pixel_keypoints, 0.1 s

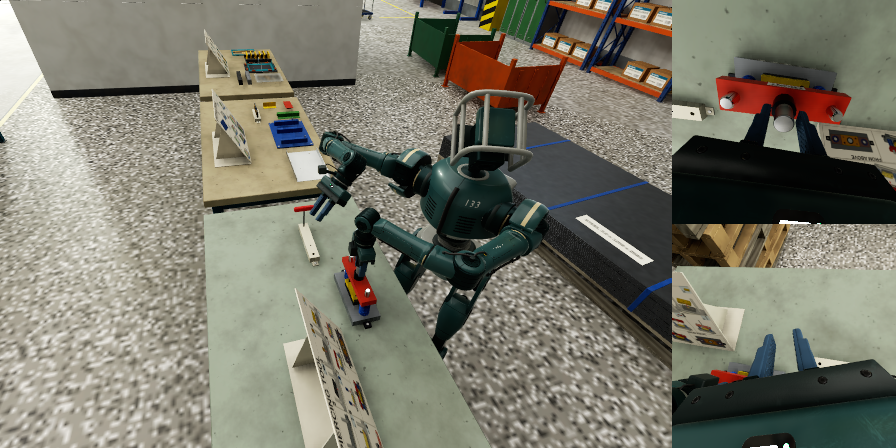R -63 -30 1152, -58 80 16, -59 -55 59, 26. L 80 147 1174, -6 76 65, 21 65 -74, 36. Base. Camera 1024, 6 -76 -65

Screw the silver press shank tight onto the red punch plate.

L527526499525575496521553503 B500500500
